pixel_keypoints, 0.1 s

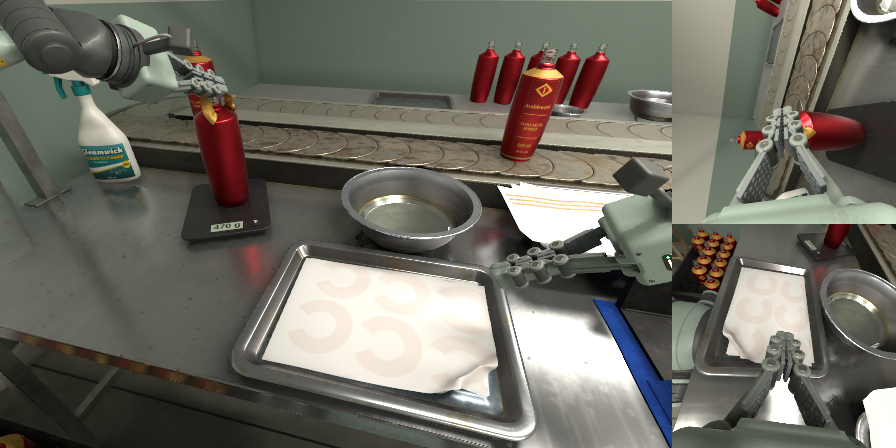R 211 60 396, -72 36 59, 36 -54 76, 0. L -201 -228 531, 34 -18 92, 36 93 5, 1. Camera 387, 0 -82 -58

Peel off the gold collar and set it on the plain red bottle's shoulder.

R792523500 L313269503378302501376288501
